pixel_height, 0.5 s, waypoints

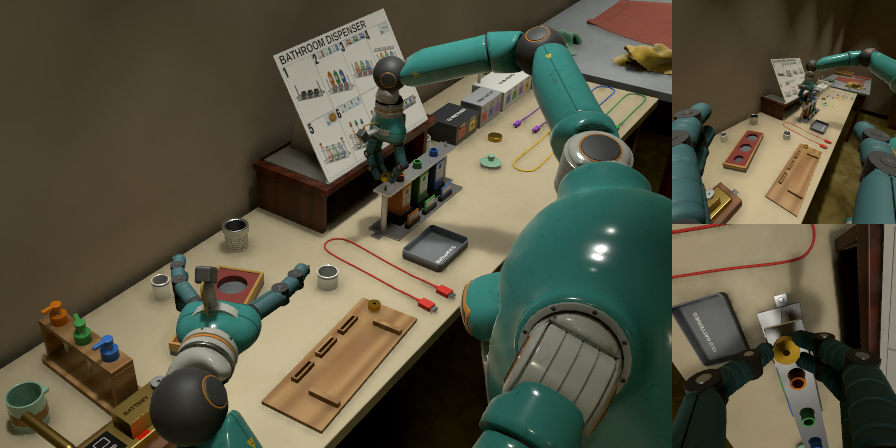R 114 816 1466, 0 100 1, -66 -1 75, 17, tips 0 -17 145, 12 16 147, -12 18 147. L -115 547 737, 9 7 99, 100 -5 -8, 126, tips 0 75 145, 12 -74 147, -12 -74 147. Base. Camera 969, 0 54 84, 100 0 0

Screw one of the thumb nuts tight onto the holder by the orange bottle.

R385179140500499501485t500507498i500495498m500493498 L238272422 B500500500
